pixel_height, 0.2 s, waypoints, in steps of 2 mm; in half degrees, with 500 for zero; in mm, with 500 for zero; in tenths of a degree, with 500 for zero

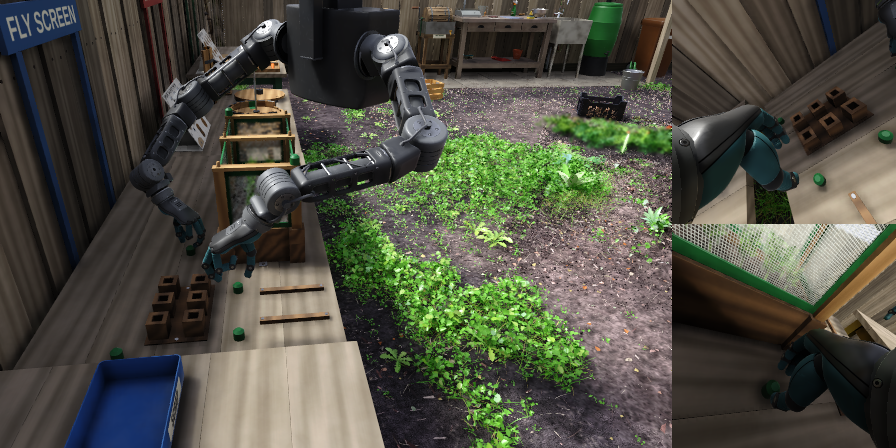R -420 712 1218, -1 100 -1, 93 0 -36, 36, tips 15 21 124, 24 73 125, 6 72 125, -10 40 66. L -212 579 853, 0 100 0, 99 0 14, 46, tips 15 -16 124, 24 -77 125, 7 -77 125, -10 -40 66. Base. Camera 1481, 1 47 88, 100 -2 0

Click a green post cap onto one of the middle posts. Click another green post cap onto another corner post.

R190246373500500500493t500504500i500497500m500495500r500500499 L234295420499500500492t500496500i500505500m500505500r500500500 B500500500
